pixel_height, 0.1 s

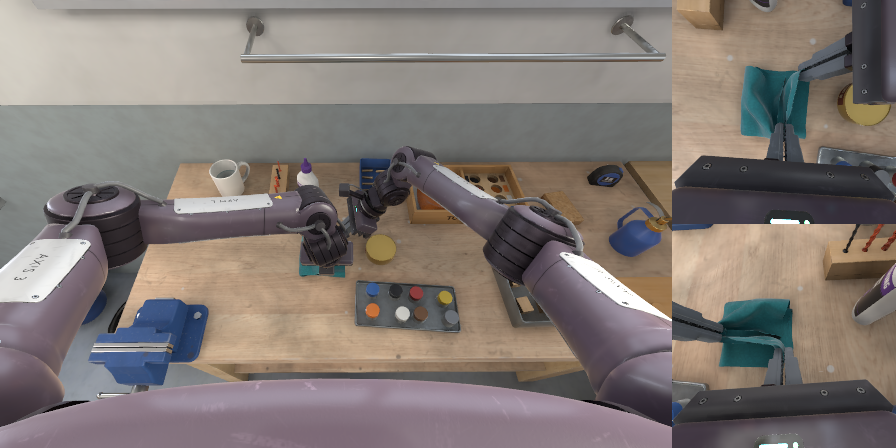R 10 696 436, -56 83 -6, -9 1 100, 3. L -20 673 341, 0 95 32, 100 0 0, 2. Base. Head 0 56. Camera 738, 0 83 55, 100 0 0

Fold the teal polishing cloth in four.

R339230043501501500501 L330263055502500500501 B500500500
